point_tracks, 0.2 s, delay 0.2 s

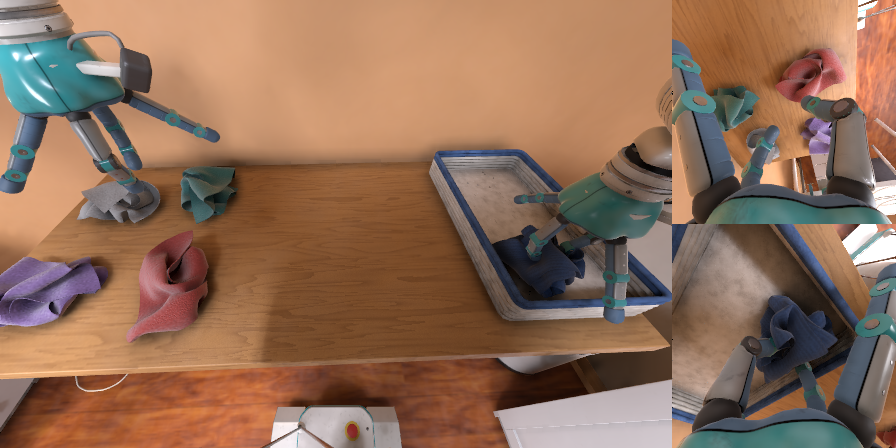R 315 41 352, -1 66 75, -100 3 -3, 12, tips 0 -7 123, 98 0 107, 0 18 126, -98 0 107. L -243 -67 287, 1 67 74, 51 64 -58, 36, tips 0 33 123, 98 0 107, 0 -17 123, -99 0 106. Base. Head 0 48. Camera 354, 0 -67 -74
0: (625.0, 188.0, 0.262)
1: (560.8, 250.8, 0.352)
2: (539.6, 251.6, 0.351)
3: (0.000, -0.007, 0.123)
4: (0.098, 0.000, 0.107)
5: (0.000, 0.018, 0.126)
6: (-0.098, 0.000, 0.107)
10: (38.5, 43.9, 0.198)
11: (131.6, 179.6, 0.270)
12: (131.1, 155.8, 0.303)
13: (0.000, 0.033, 0.123)
14: (0.098, 0.000, 0.107)
15: (0.000, -0.017, 0.123)
16: (-0.099, 0.000, 0.106)
base: (0.000, 0.000, 0.000)
head: (0.001, 0.838)

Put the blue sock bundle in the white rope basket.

0: (631.6, 199.8, 0.275)
1: (564.3, 257.6, 0.365)
2: (551.6, 258.0, 0.365)
3: (0.000, 0.003, 0.117)
4: (0.098, 0.000, 0.106)
5: (0.000, 0.000, 0.117)
6: (-0.098, 0.000, 0.106)
10: (38.6, 44.0, 0.198)
11: (131.7, 179.6, 0.270)
12: (131.1, 155.8, 0.303)
14: (0.099, 0.000, 0.106)
head: (0.002, 0.838)
